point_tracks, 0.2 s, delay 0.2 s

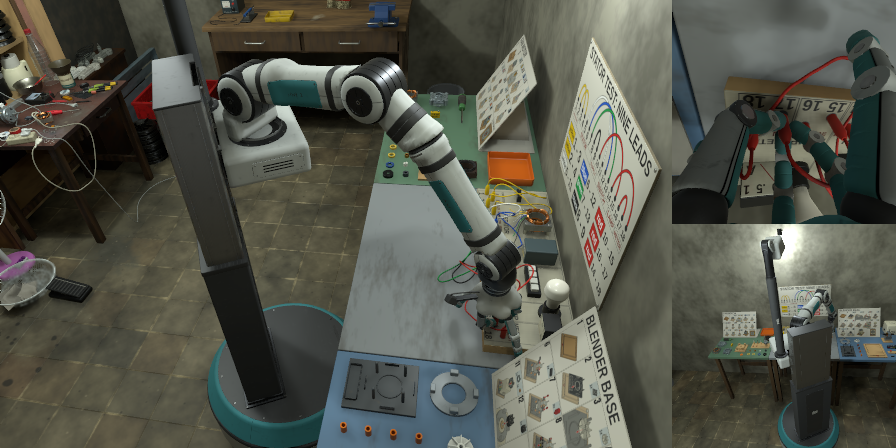R 377 225 1173, 23 62 75, 77 -58 25, 6, tips 0 -10 142, 89 -29 145, 8 8 144, -8 9 144, -90 -29 145. Base. Camera 1017, -7 -75 -66
0: (495.3, 291.8, 1.083)
1: (490.8, 321.8, 1.169)
2: (498.6, 314.7, 1.176)
3: (0.000, -0.010, 0.142)
4: (0.089, -0.029, 0.145)
5: (0.008, 0.008, 0.144)
6: (-0.008, 0.009, 0.144)
7: (-0.090, -0.029, 0.145)
base: (0.000, 0.000, 0.000)

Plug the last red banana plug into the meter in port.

0: (493.8, 296.4, 1.091)
1: (489.2, 325.9, 1.178)
2: (497.1, 318.7, 1.184)
3: (0.000, 0.012, 0.125)
5: (-0.007, -0.010, 0.128)
6: (0.006, -0.009, 0.128)
7: (-0.089, -0.029, 0.145)
